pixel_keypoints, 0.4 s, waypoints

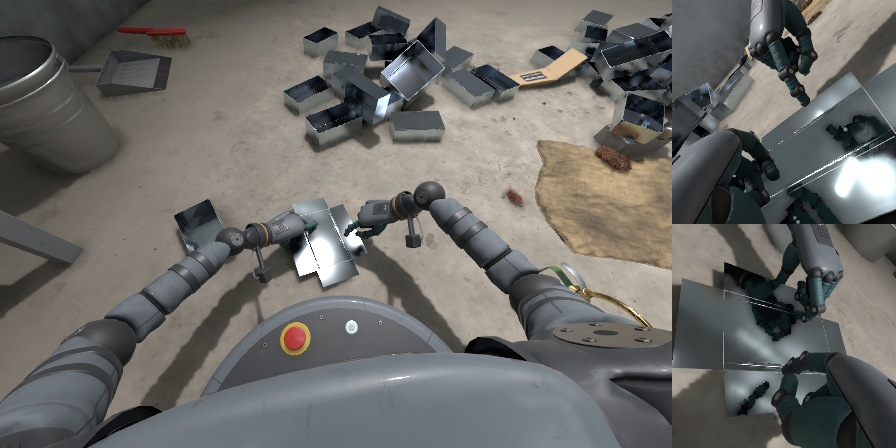R 94 30 690, 1 50 87, -97 -20 12, 0, tips 33 78 95, 29 110 121, 5 40 64, -10 37 58, -22 37 54. L -96 40 707, 20 27 94, -81 59 0, 26, tips 16 -18 107, 16 -75 107, 6 -44 74, -10 -40 66, -22 -39 60. Head -10 60. Camera 643, 0 -50 -87

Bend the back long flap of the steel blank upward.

R516500465517533470510531470t500501501i500500500m500500501r500500500l501500500 L450502500459527500474511500t500501500i500500500m500500500r500500500l500501500 E497499
